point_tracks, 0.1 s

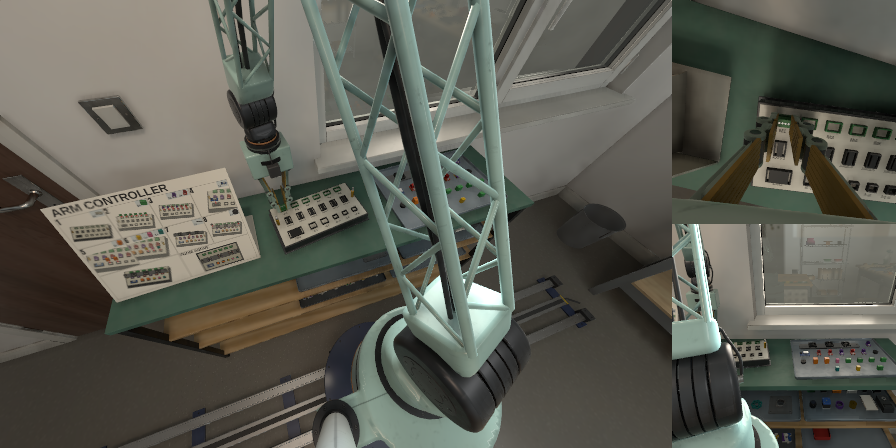R -191 -72 789, 0 60 80, 90 -36 26, 21. Base. Camera 1495, 0 -58 -82
0: (273.1, 176.7, 0.693)
1: (275.1, 204.6, 0.784)
2: (286.2, 200.7, 0.794)
base: (0.000, 0.000, 0.000)

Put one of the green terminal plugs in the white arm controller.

0: (272.9, 176.9, 0.692)
1: (273.1, 205.4, 0.781)
2: (288.2, 200.1, 0.796)
